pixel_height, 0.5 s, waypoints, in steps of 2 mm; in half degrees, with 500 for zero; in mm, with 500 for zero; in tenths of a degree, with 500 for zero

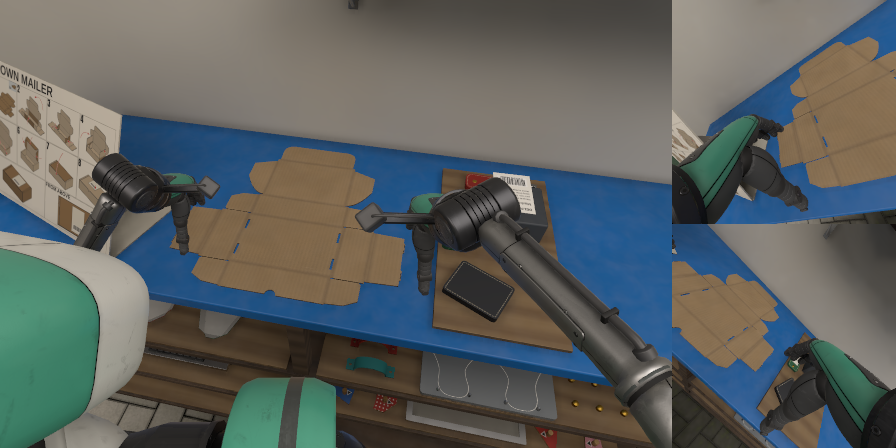R 122 506 396, 0 100 0, 0 0 100, 96, tips 15 -12 123, 21 106 124, 4 106 125, -13 107 122, -28 104 102. L -263 587 529, 0 100 0, 0 0 -100, 96, tips 15 12 123, 21 -106 124, 4 -106 125, -13 -107 122, -28 -104 102. Base. Camera 1513, 0 74 67, 100 0 0

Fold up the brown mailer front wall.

R418252504500500500439t548611454i505538472m500544480r495536479l490517485 L190222463 B500500500
